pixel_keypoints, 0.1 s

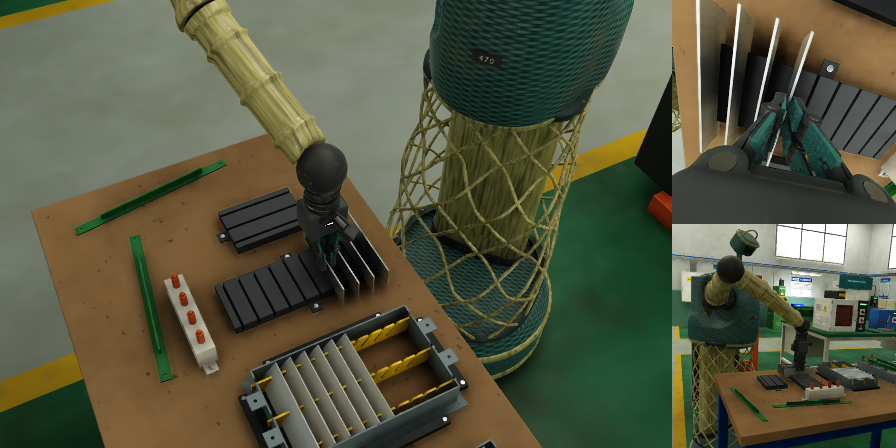R -25 58 1410, -1 65 76, -89 34 -30, 8. Base. Camera 1166, 0 -65 -76

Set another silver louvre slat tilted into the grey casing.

R485481500490541499481546501 B500500500
